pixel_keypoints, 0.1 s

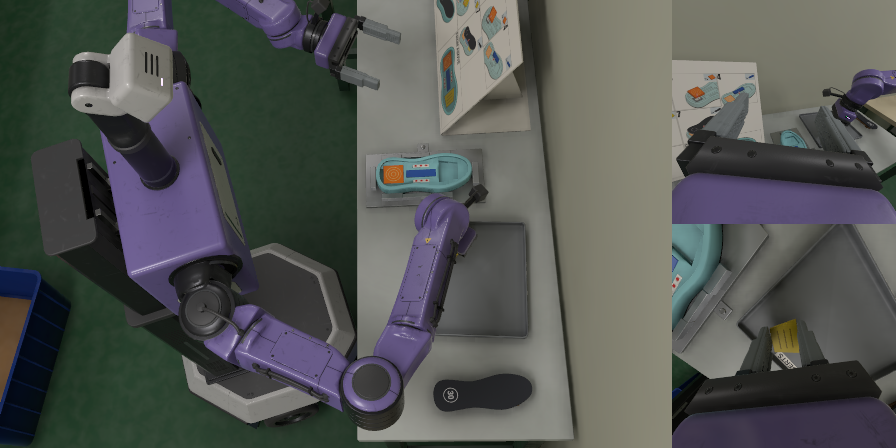R 233 35 1497, 24 20 95, 81 50 -31, 37. L 90 -308 1411, 92 37 -17, -40 88 -26, 94. Base. Camera 2267, -13 -38 -92

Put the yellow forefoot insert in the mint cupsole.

R607493498606501497625526497 L489223500
